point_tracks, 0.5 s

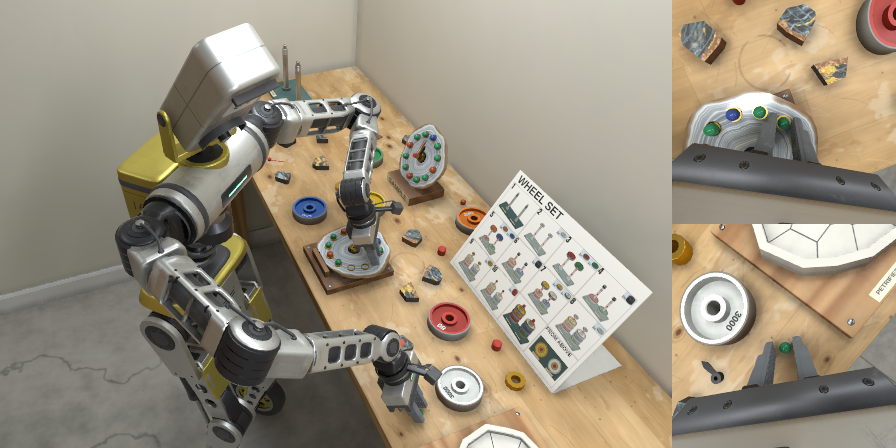R 171 380 1188, 43 75 50, -28 63 -72, 25. L 99 82 1459, 28 74 61, -17 66 -73, 21. Base. Camera 1088, 2 -75 -66
0: (396.5, 372.1, 1.128)
1: (420.4, 399.5, 1.205)
2: (416.5, 418.6, 1.172)
10: (362.6, 219.7, 1.386)
11: (373.5, 261.3, 1.444)
12: (375.4, 249.9, 1.474)
base: (0.000, 0.000, 0.000)

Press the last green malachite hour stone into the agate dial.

0: (396.6, 372.2, 1.129)
1: (419.6, 404.8, 1.195)
2: (417.8, 413.2, 1.181)
10: (363.1, 215.4, 1.377)
11: (374.1, 257.4, 1.434)
12: (376.0, 246.0, 1.465)
